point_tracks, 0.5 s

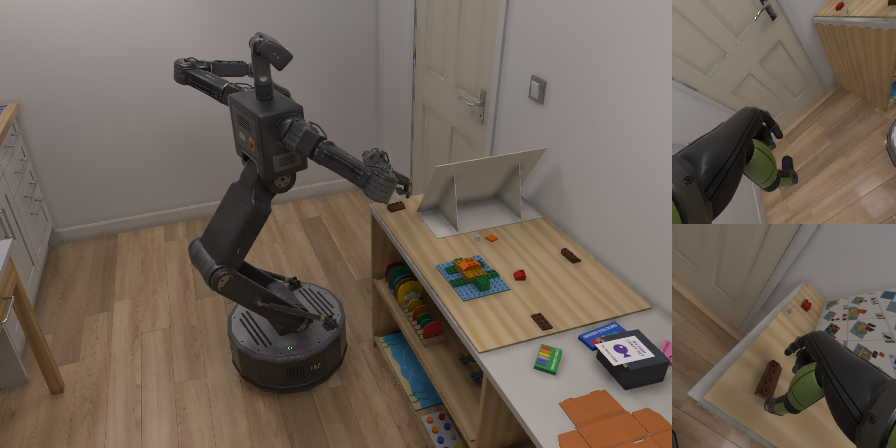R 234 -99 2168, 5 85 52, 91 -25 33, 53, tips 15 0 124, 15 93 125, 6 43 74, -10 40 66, -21 39 59. L -234 -496 2519, 5 85 53, -99 12 -9, 18, tips 17 -24 106, 17 -70 108, 7 -44 74, -10 -40 66, -21 -39 59. Base. Camera 1118, -5 -85 -52
0: (396.5, 169.0, 2.105)
1: (387.9, 199.5, 2.156)
2: (404.6, 195.0, 2.180)
3: (0.015, 0.000, 0.124)
4: (0.015, 0.093, 0.125)
5: (0.006, 0.043, 0.074)
6: (-0.010, 0.040, 0.066)
7: (-0.021, 0.039, 0.059)
10: (279.6, 85.0, 2.455)
11: (278.1, 111.8, 2.517)
12: (286.6, 110.9, 2.520)
13: (0.017, -0.024, 0.106)
14: (0.017, -0.070, 0.108)
15: (0.007, -0.044, 0.074)
16: (-0.010, -0.040, 0.066)
17: (-0.021, -0.039, 0.059)
base: (0.000, 0.000, 0.000)

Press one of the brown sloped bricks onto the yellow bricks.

0: (395.2, 173.9, 2.114)
1: (386.6, 204.2, 2.165)
2: (403.3, 199.6, 2.188)
6: (-0.010, 0.040, 0.065)
7: (-0.021, 0.039, 0.060)
13: (0.018, -0.024, 0.107)
